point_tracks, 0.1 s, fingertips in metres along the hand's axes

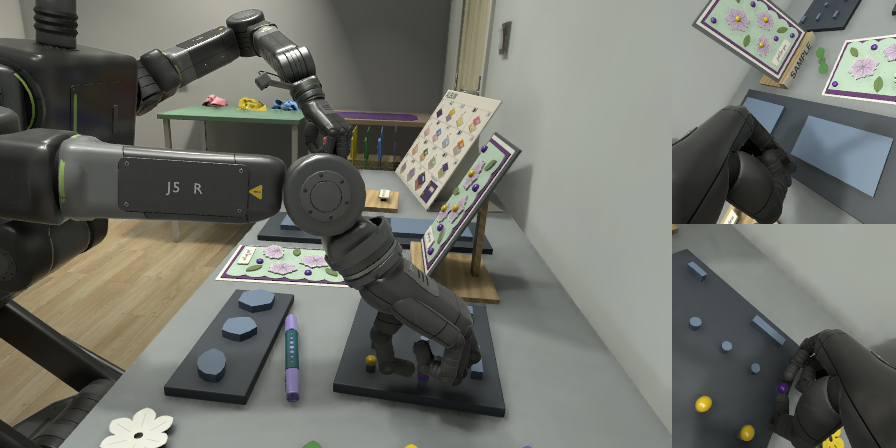R 87 159 489, -3 95 32, 99 6 -9, 6, tips 17 31 107, 18 63 108, 7 43 74, -10 41 66, -21 39 60. L -22 -110 979, -3 95 32, -74 -23 63, 0, tips 21 -44 80, 18 -46 124, 7 -44 75, -10 -40 66, -22 -39 60. Base. Camera 325, 3 -95 -32
0: (432.3, 271.5, 0.451)
1: (407.9, 378.9, 0.490)
2: (434.3, 381.3, 0.488)
3 thumb: (0.017, 0.031, 0.107)
4 index: (0.018, 0.063, 0.108)
5 middle: (0.007, 0.043, 0.074)
6 ring: (-0.010, 0.041, 0.066)
7 little: (-0.021, 0.039, 0.060)
10: (325.2, 107.7, 0.940)
11: (320.5, 167.6, 0.985)
12: (327.7, 169.2, 0.972)
13 thumb: (0.021, -0.044, 0.080)
14 index: (0.018, -0.046, 0.124)
15 middle: (0.007, -0.044, 0.075)
16 ring: (-0.010, -0.040, 0.066)
17 little: (-0.022, -0.039, 0.060)
base: (0.000, 0.000, 0.000)

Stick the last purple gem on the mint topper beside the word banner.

0: (432.5, 271.1, 0.451)
1: (411.3, 378.9, 0.490)
2: (431.3, 380.7, 0.488)
3 thumb: (0.017, 0.036, 0.107)
4 index: (0.018, 0.058, 0.108)
10: (325.3, 107.8, 0.941)
11: (320.5, 167.7, 0.985)
12: (327.7, 169.3, 0.972)
13 thumb: (0.021, -0.045, 0.081)
14 index: (0.017, -0.048, 0.124)
17 little: (-0.022, -0.038, 0.060)
